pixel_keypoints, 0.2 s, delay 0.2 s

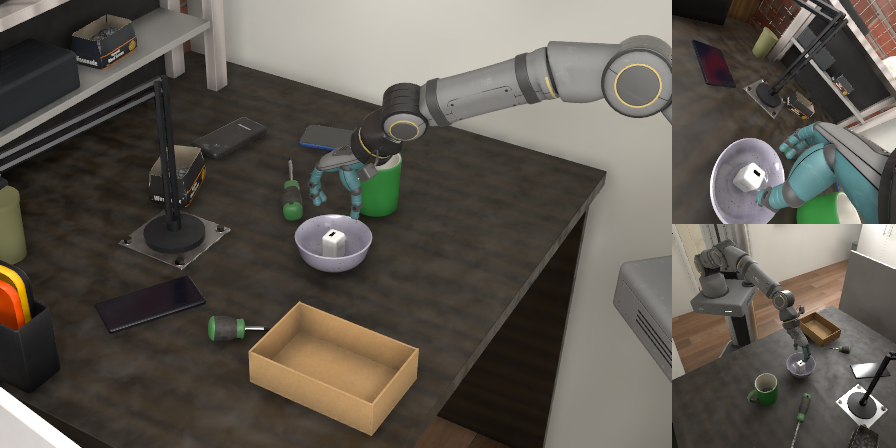R 1 -29 1548, -1 82 57, -81 -34 48, 54, tips 13 6 105, 18 72 105, 3 72 105. Camera 963, 1 -82 -57

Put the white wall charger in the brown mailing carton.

R498381509518495509476469509t500500500i500500500m500500500
